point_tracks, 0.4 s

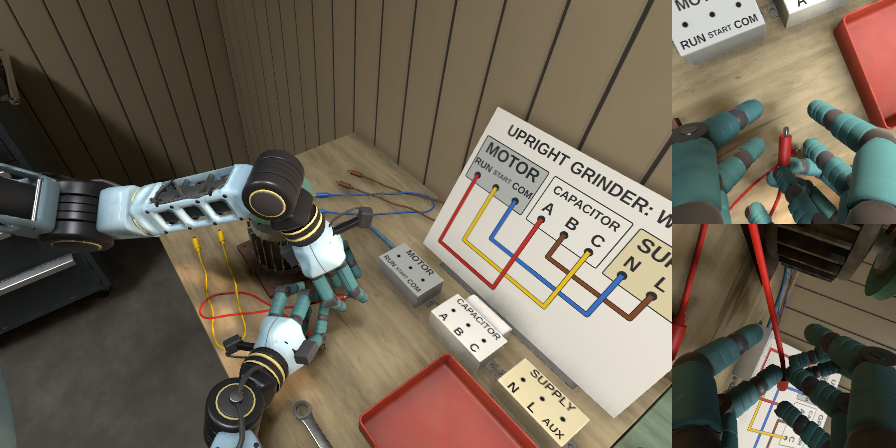R -38 124 667, 38 -47 80, -22 -88 -41, 32, tips 19 -24 131, 19 24 131, -19 8 127, -19 -9 127. L 18 99 651, 43 67 61, 14 62 -77, 34, tips 19 26 131, 19 -24 131, -19 -25 131, -19 25 131. Base. Camera 1453, -2 -70 -72
0: (274.4, 354.3, 0.571)
1: (315.1, 313.2, 0.678)
2: (307.4, 287.2, 0.657)
3: (0.019, -0.024, 0.131)
4: (0.019, 0.024, 0.131)
5: (-0.019, 0.008, 0.127)
6: (-0.019, -0.009, 0.127)
10: (310.9, 236.6, 0.578)
11: (349.7, 299.4, 0.630)
12: (343.9, 273.9, 0.672)
13: (0.019, 0.026, 0.131)
14: (0.019, -0.024, 0.131)
15: (-0.019, -0.025, 0.131)
16: (-0.019, 0.025, 0.131)
base: (0.000, 0.000, 0.000)

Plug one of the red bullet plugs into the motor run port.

0: (274.4, 354.4, 0.571)
1: (315.1, 313.3, 0.678)
2: (307.4, 287.3, 0.657)
5: (-0.019, -0.006, 0.119)
6: (-0.019, 0.005, 0.119)
10: (308.8, 233.9, 0.574)
11: (348.5, 299.7, 0.622)
12: (341.8, 269.6, 0.672)
13: (0.019, 0.030, 0.131)
14: (0.019, -0.030, 0.131)
15: (-0.019, -0.030, 0.131)
16: (-0.019, 0.030, 0.131)
